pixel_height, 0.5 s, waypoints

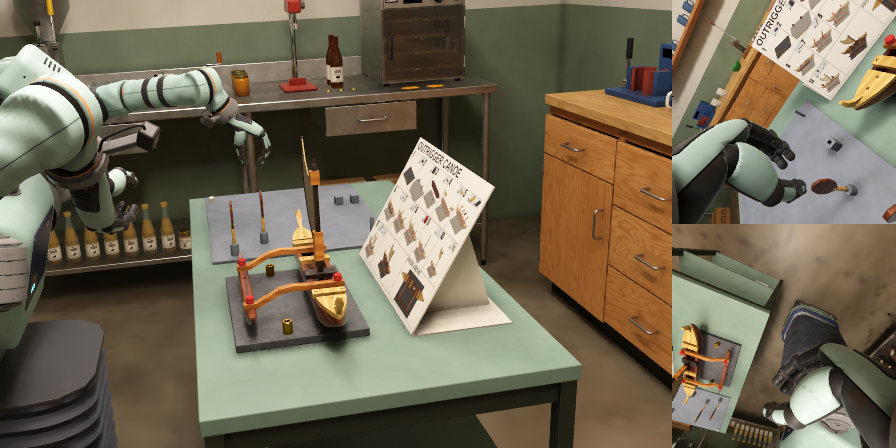R -261 244 858, 16 15 98, -26 96 -10, 20, tips 13 23 105, 20 56 106, 5 56 105. L -210 403 1665, -4 99 16, -98 -1 -20, 22, tips 13 -22 105, 20 -57 105, 5 -57 105. Base. Camera 626, -1 32 95, 100 5 0

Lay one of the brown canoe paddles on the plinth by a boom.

R128195382500500500499t500501500i500500500m500500501 L260189143482499495499t501500500i500500500m500500500 B500500500
